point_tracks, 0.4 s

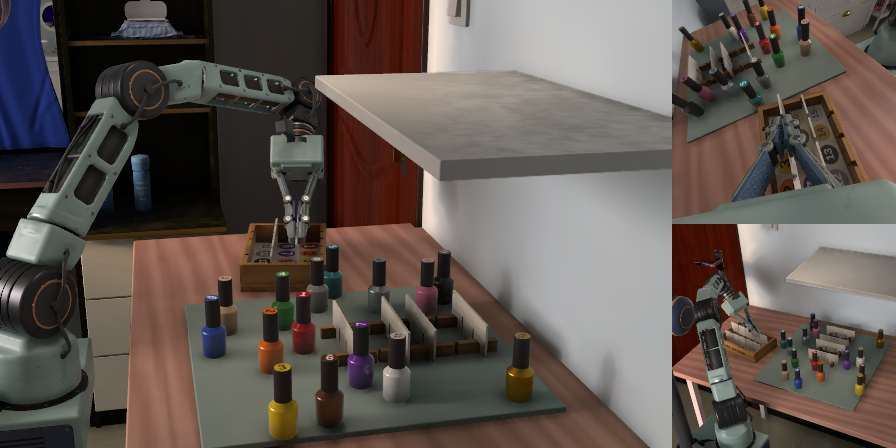R -68 13 1459, 2 89 -46, -100 1 -2, 2. Base. Camera 536, 0 -95 -30
0: (296.2, 171.2, 1.515)
1: (302.3, 230.4, 1.459)
2: (289.5, 230.4, 1.459)
base: (0.000, 0.000, 0.000)

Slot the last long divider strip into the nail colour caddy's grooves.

0: (296.3, 176.6, 1.518)
1: (301.7, 235.9, 1.462)
2: (290.2, 236.0, 1.462)
